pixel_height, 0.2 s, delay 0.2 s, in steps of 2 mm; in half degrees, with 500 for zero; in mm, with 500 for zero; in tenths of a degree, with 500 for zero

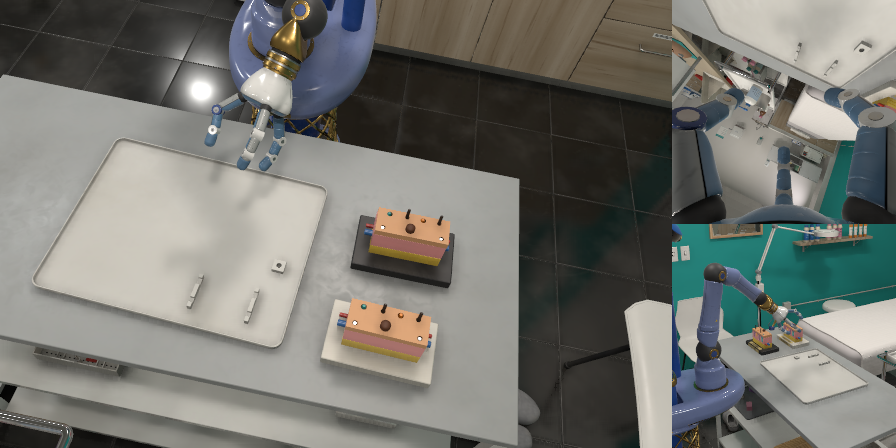R -92 765 639, -39 66 -64, 88 5 -47, 99, tips 0 -58 147, 50 29 147, -50 29 146. Base. Camera 1805, 8 83 55, 100 -9 0

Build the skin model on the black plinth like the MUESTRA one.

R238154520500500500499t500500500i500500500m500500500
